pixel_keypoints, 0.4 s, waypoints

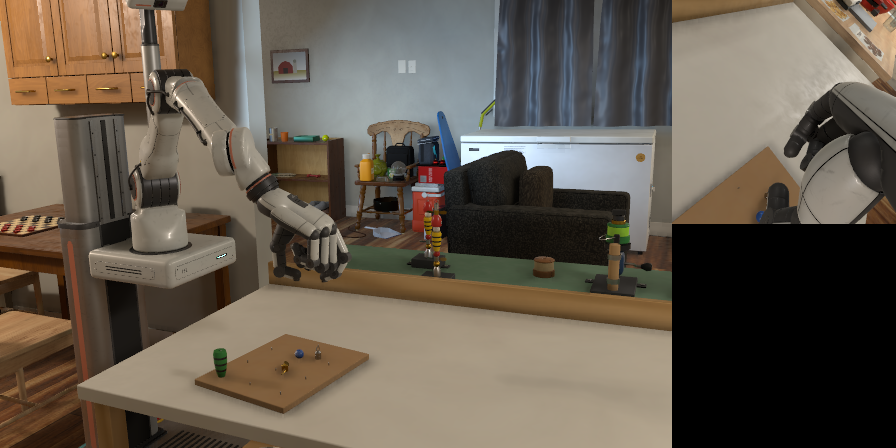R -50 114 1321, 2 98 21, 98 2 -21, 20, tips 24 37 155, 24 96 157, 9 62 105, -14 57 94, -31 56 85. Base. Camera 535, -3 -98 -21

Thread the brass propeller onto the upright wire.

R447598428437692428461692431t500500500i500500500m500500500r500500499l500500500 B500500500
